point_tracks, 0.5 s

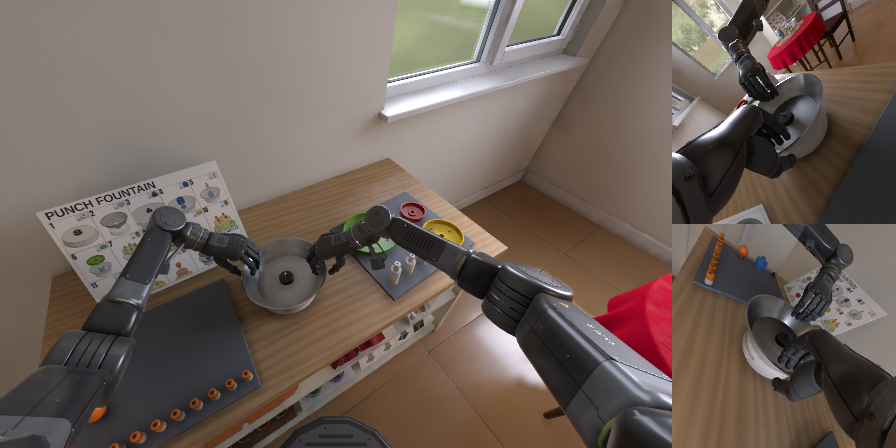R -31 127 740, -20 68 70, -98 -12 -16, 24, tips 15 29 124, 21 68 125, 4 67 125, -12 67 121, -27 67 109. L -244 128 733, 22 66 71, -97 16 16, 22, tips 15 -28 124, 21 -65 125, 4 -65 125, -13 -65 121, -27 -66 109. Base. Head 0 46. Camera 1459, 0 -69 -72
0: (332.3, 241.6, 0.656)
1: (331.5, 270.1, 0.743)
2: (315.8, 268.6, 0.736)
3: (0.015, 0.029, 0.124)
4: (0.021, 0.068, 0.125)
5: (0.004, 0.067, 0.125)
6: (-0.012, 0.067, 0.121)
7: (-0.027, 0.067, 0.109)
10: (221.6, 243.1, 0.648)
11: (237.6, 271.2, 0.737)
12: (252.0, 269.1, 0.730)
13: (0.015, -0.028, 0.124)
14: (0.021, -0.065, 0.125)
15: (0.004, -0.065, 0.125)
16: (-0.013, -0.065, 0.121)
17: (-0.027, -0.066, 0.109)
base: (0.000, 0.000, 0.000)
head: (0.001, 0.800)

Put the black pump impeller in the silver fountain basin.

0: (334.6, 236.5, 0.643)
1: (333.3, 266.1, 0.731)
2: (317.7, 264.6, 0.724)
3: (0.015, 0.028, 0.124)
4: (0.021, 0.065, 0.126)
5: (0.004, 0.065, 0.125)
6: (-0.012, 0.066, 0.121)
7: (-0.028, 0.068, 0.109)
10: (217.2, 238.0, 0.637)
11: (233.2, 267.6, 0.725)
12: (247.9, 265.4, 0.719)
13: (0.015, -0.029, 0.124)
16: (-0.013, -0.066, 0.121)
17: (-0.027, -0.068, 0.109)
